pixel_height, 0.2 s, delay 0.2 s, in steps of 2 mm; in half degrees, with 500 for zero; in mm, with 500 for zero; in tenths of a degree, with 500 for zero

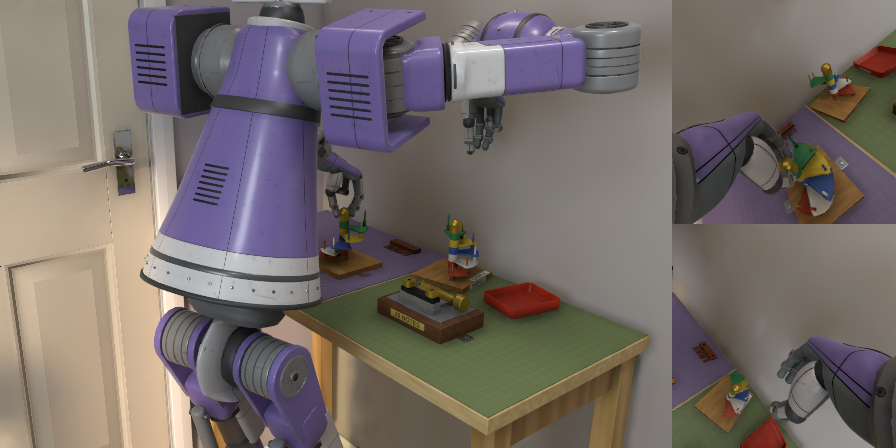R 275 313 1432, 0 100 0, 55 0 83, 35, tips 15 22 124, 24 72 125, 7 72 125, -10 40 66. L 21 492 1567, -1 100 0, -85 -1 -52, 17, tips 16 -30 124, 23 -62 125, 7 -62 125, -10 -40 59. Base. Camera 1420, 0 32 95, 100 -1 0

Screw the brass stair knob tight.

R476144553500500500499t500500500i500500500m500501500r500500500 L342210464499562499485t500489497i499507498m500508497r500499498 B500500500
